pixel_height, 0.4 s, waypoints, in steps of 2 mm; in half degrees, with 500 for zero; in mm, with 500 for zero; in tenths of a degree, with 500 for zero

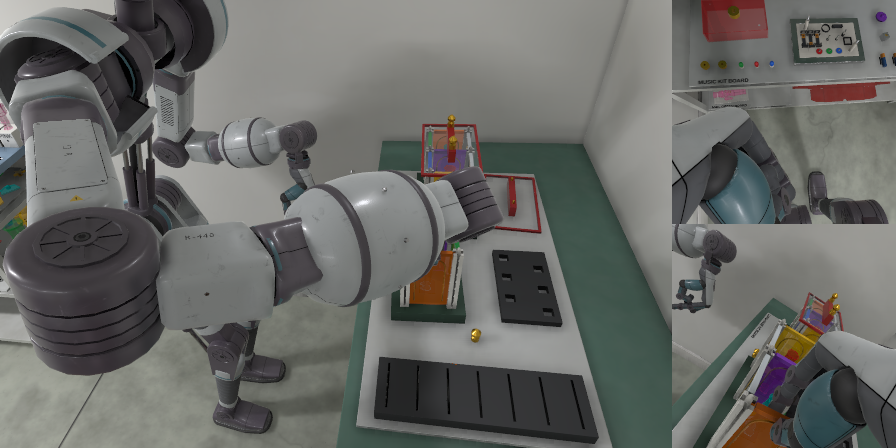R 135 606 610, -2 100 7, 16 -6 98, 3, tips 21 44 153, 34 67 155, 9 69 155. L -203 859 1010, -63 66 -41, -71 -71 -4, 0, tips 30 -55 100, 26 -60 154, 8 -54 93. Base. Camera 1635, -5 65 76, 100 7 0

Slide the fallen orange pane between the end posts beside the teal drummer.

R432250514500500500503t500499500i500502500m500502500 L287222388t500500500i500501500m500500500 B500500500
